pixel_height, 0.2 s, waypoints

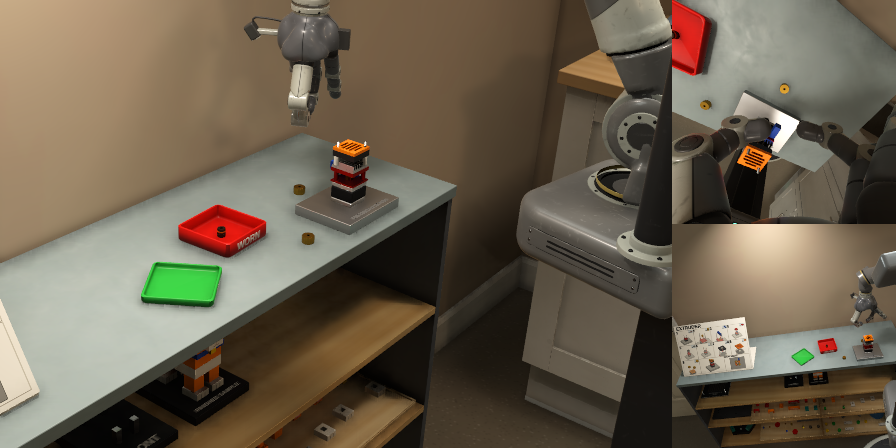R -14 618 1599, 0 100 0, 16 0 99, 27, tips 0 -26 158, 30 123 159, 0 24 160, -30 117 163. Camera 757, 3 45 89, 100 -6 0

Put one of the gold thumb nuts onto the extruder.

R303127117500507501499t500501500i500502499m500500500r500505496
